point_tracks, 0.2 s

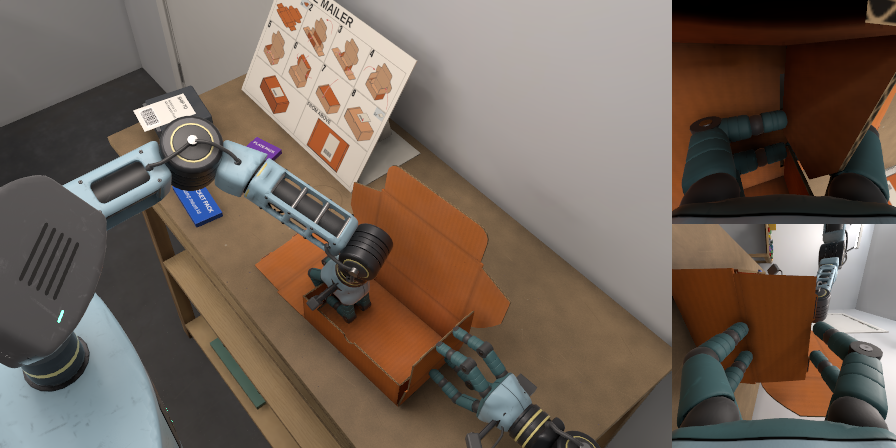R 172 199 1003, -68 -58 45, 1 -62 -78, 67, tips 19 -45 132, 19 38 132, -19 38 132, -19 -46 132. L -4 133 1219, -23 41 89, -65 -74 18, 0, tips 19 8 108, 19 -4 104, -19 -3 104, -19 8 107. Base. Camera 1018, 0 -64 -77
0: (511.9, 410.5, 0.949)
1: (444.3, 367.6, 1.037)
2: (452.8, 340.6, 0.969)
3: (0.019, -0.045, 0.132)
4: (0.019, 0.038, 0.132)
5: (-0.019, 0.038, 0.132)
6: (-0.019, -0.046, 0.132)
10: (349.1, 273.1, 1.113)
11: (329.6, 291.0, 1.221)
12: (336.6, 299.3, 1.218)
13: (0.019, 0.008, 0.108)
14: (0.019, -0.004, 0.104)
15: (-0.019, -0.003, 0.104)
16: (-0.019, 0.008, 0.107)
base: (0.000, 0.000, 0.000)

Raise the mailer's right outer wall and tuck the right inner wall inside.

0: (508.5, 407.5, 0.955)
1: (441.1, 363.7, 1.041)
2: (451.1, 337.2, 0.971)
3: (0.019, -0.046, 0.131)
4: (0.019, 0.041, 0.131)
5: (-0.019, 0.041, 0.132)
6: (-0.019, -0.044, 0.132)
10: (349.2, 277.0, 1.122)
11: (329.1, 293.9, 1.230)
12: (336.0, 302.2, 1.227)
13: (0.019, -0.003, 0.100)
14: (0.019, 0.007, 0.096)
15: (-0.019, 0.007, 0.097)
16: (-0.019, -0.007, 0.095)
base: (0.000, 0.000, 0.001)
